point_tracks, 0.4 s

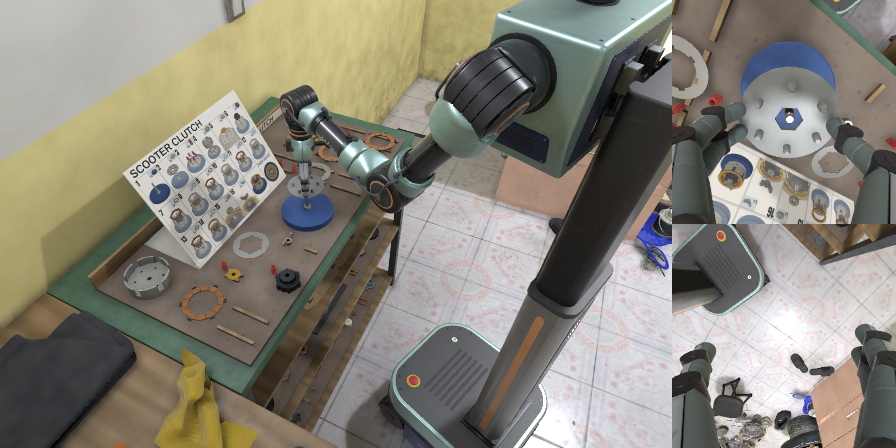R 453 -250 1340, 1 70 71, -23 -69 68, 126, tips 0 -75 146, 12 74 147, -12 74 147. L -84 -120 1255, 1 70 71, 7 71 -70, 75, tips 0 49 145, 12 -43 147, -12 -43 147. Base. Camera 940, -1 -70 -71
0: (501.7, 99.8, 1.254)
1: (503.8, 151.5, 1.290)
2: (480.3, 123.0, 1.390)
3: (0.000, -0.075, 0.146)
4: (0.012, 0.074, 0.147)
5: (-0.012, 0.074, 0.147)
10: (301.3, 142.4, 1.170)
11: (304.5, 190.5, 1.222)
12: (303.8, 167.8, 1.289)
13: (0.000, 0.049, 0.145)
14: (0.012, -0.043, 0.147)
15: (-0.012, -0.043, 0.147)
base: (0.000, 0.000, 0.000)

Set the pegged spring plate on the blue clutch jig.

0: (501.7, 99.9, 1.254)
1: (503.8, 151.6, 1.290)
2: (480.3, 123.0, 1.390)
10: (302.5, 158.4, 1.205)
11: (305.4, 202.6, 1.263)
12: (304.8, 183.3, 1.319)
13: (0.000, 0.030, 0.144)
14: (0.012, -0.029, 0.145)
15: (-0.012, -0.029, 0.145)
